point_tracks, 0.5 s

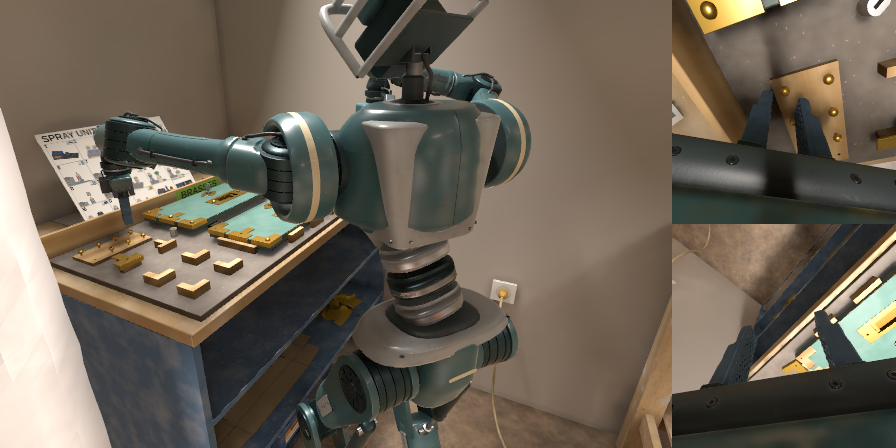R 111 -205 1085, 1 92 39, -89 18 -41, 60. L -549 -17 1050, 0 92 38, 54 32 -78, 24. Base. Camera 461, -1 -92 -39
0: (377.1, 101.9, 1.038)
1: (388.1, 146.2, 1.101)
2: (363.0, 149.3, 1.069)
10: (117.2, 172.3, 1.005)
11: (127.6, 219.3, 1.033)
12: (125.4, 214.1, 1.068)
base: (0.000, 0.000, 0.000)

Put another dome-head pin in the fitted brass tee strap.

0: (377.1, 102.0, 1.039)
1: (388.2, 146.3, 1.102)
2: (363.0, 149.4, 1.069)
10: (120.0, 183.6, 1.015)
11: (130.1, 229.8, 1.044)
12: (128.0, 224.3, 1.078)
